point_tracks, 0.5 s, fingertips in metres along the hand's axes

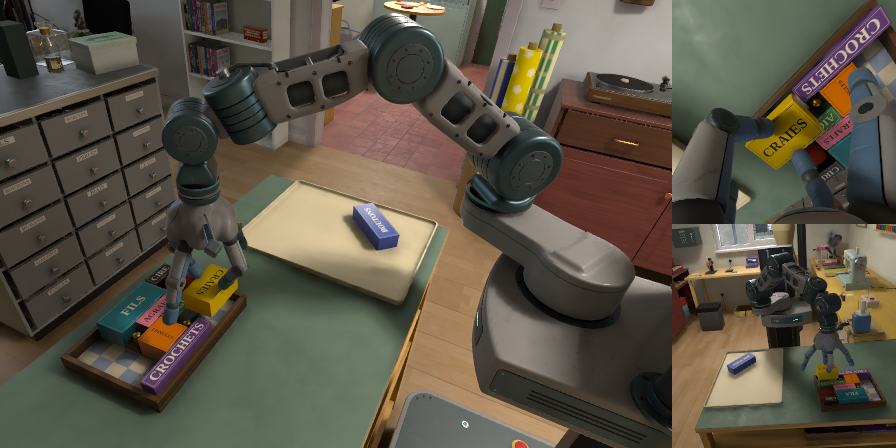R -212 87 713, -8 81 58, -92 -28 26, 34, tips 0 -27 156, 99 0 156, 0 26 156, -98 0 155. Base. Camera 605, 8 -81 -58
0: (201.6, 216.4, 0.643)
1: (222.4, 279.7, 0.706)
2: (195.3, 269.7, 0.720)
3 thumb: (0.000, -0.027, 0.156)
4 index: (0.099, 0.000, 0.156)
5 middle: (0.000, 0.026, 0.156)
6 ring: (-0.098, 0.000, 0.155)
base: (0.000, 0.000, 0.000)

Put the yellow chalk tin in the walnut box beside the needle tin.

0: (203.1, 229.1, 0.656)
1: (219.7, 288.5, 0.722)
2: (200.2, 281.1, 0.732)
3 thumb: (0.000, -0.015, 0.151)
5 middle: (0.000, 0.007, 0.147)
6 ring: (-0.099, 0.000, 0.155)
